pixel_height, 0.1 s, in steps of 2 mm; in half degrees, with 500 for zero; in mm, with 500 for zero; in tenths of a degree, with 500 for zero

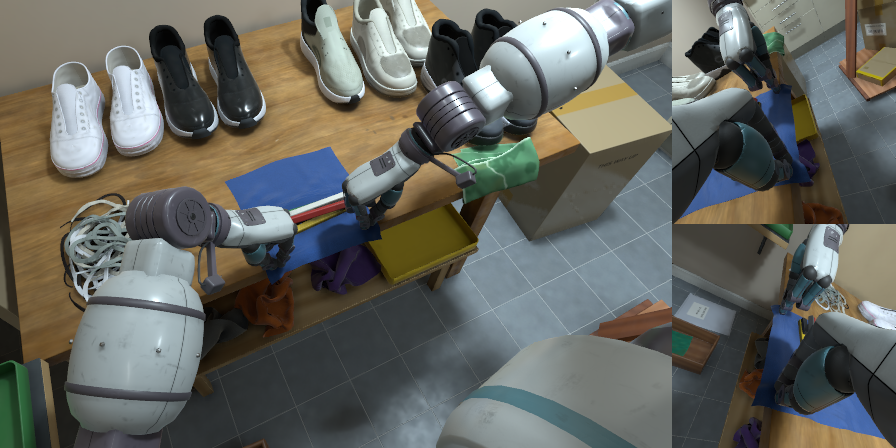R 69 713 490, -4 100 -1, -97 -4 -22, 0, tips 18 49 154, 25 63 154, 9 56 79. L -98 715 401, 4 100 3, -80 5 -60, 0, tips 19 -52 152, 25 -66 155, 9 -56 79. Base. Camera 1495, 1 83 56, 100 -1 0

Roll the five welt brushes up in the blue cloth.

R366220390500500500500t504511497i501491497m500500500 L274261389500500500500t503494498i501508497m500500500
